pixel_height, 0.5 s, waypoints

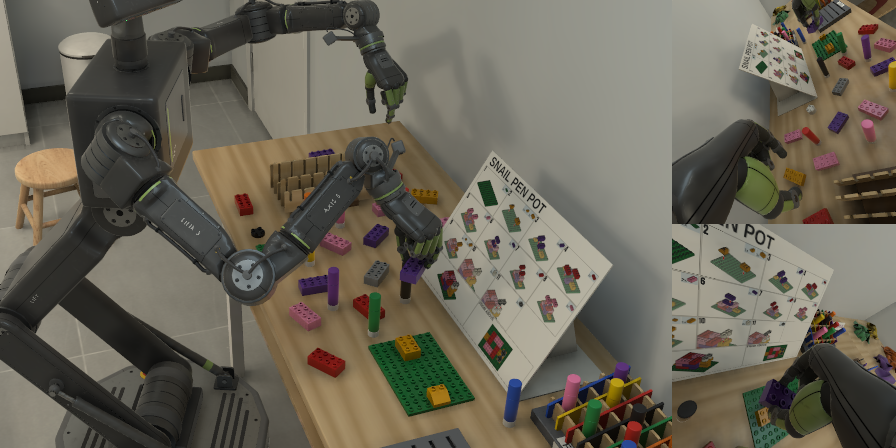R 165 967 1386, -1 100 0, 90 1 -44, 16, tips 15 25 124, 15 66 125, 7 45 63, -10 42 56, -22 42 51. L 116 919 1892, -1 100 0, -59 0 81, 26, tips 15 -18 124, 15 -75 125, 6 -44 74, -10 -40 66, -21 -39 59. Base. Camera 1143, 1 54 84, 100 -2 0

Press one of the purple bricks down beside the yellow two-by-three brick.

R428315099506562507485t501512497i502488497r500500501l500500500 L381113223500500500501t500500500i500500500m500500500r500500500l500500500
